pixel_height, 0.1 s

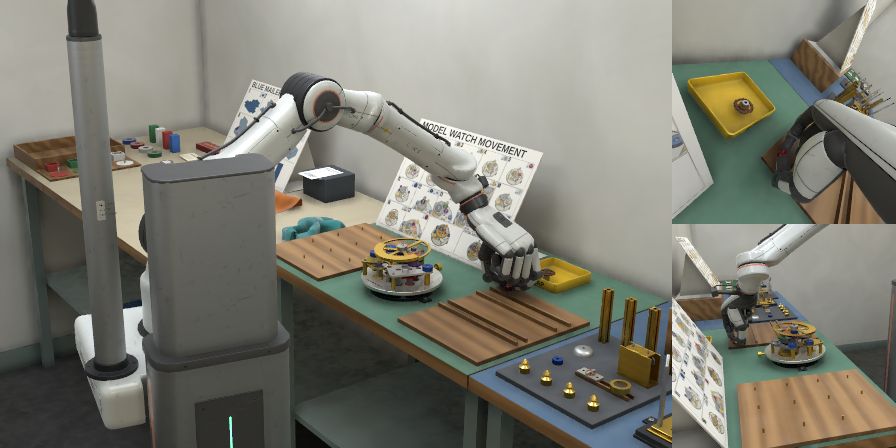R 374 861 1983, 0 100 -1, 82 0 -57, 0, tips 25 51 154, 26 83 156, 9 61 97, -14 57 87, -30 57 78. Base. Camera 872, 0 34 94, 100 0 0

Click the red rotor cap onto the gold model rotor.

R507288016t502511496i502489495m500500496r500501496l500501497
